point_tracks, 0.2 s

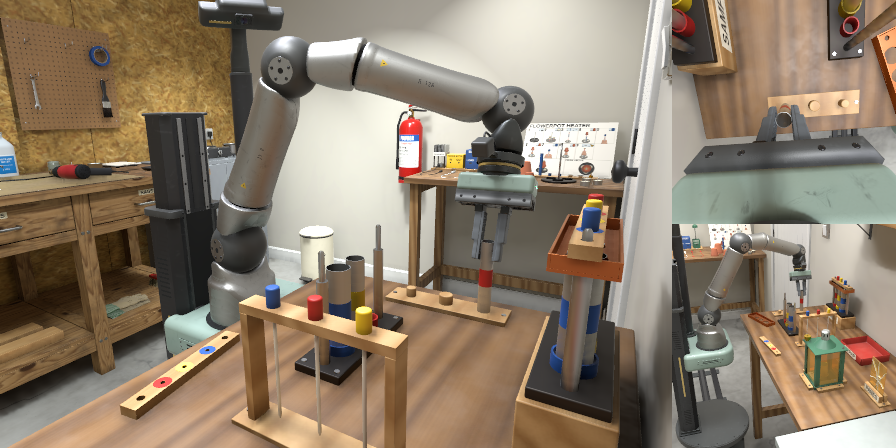R 234 45 662, -15 99 -3, -84 -11 53, 19. Camera 312, -2 -97 -24
0: (497.0, 175.5, 0.666)
1: (499.3, 253.7, 0.652)
2: (473.3, 250.0, 0.673)

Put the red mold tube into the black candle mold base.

0: (497.5, 168.4, 0.664)
1: (493.4, 245.9, 0.654)
2: (479.8, 244.1, 0.665)
